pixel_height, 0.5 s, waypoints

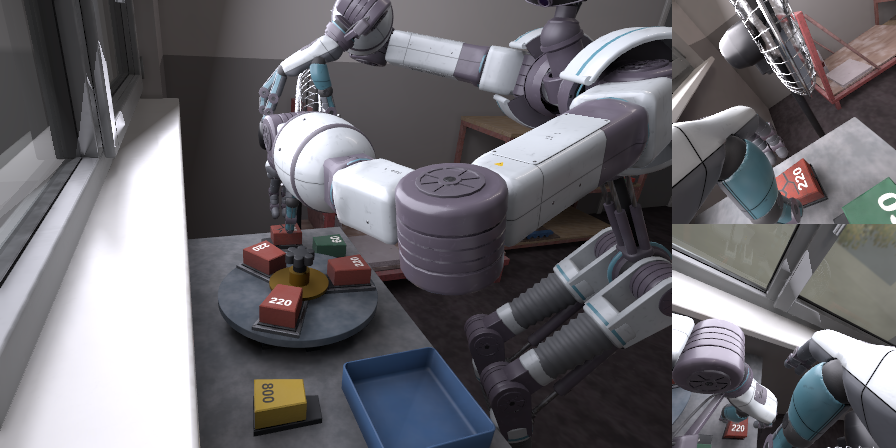R -65 184 943, 0 100 0, -100 0 4, 119, tips 21 -14 152, 30 130 154, 6 130 155. L -92 415 941, 0 100 0, 30 0 -95, 63, tips 22 -16 153, 29 -99 154, 5 -99 155. Camera 484, 3 41 91, 100 -6 0

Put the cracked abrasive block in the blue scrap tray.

R299117301 L285229036500501500469t499494500i501510500m500512500
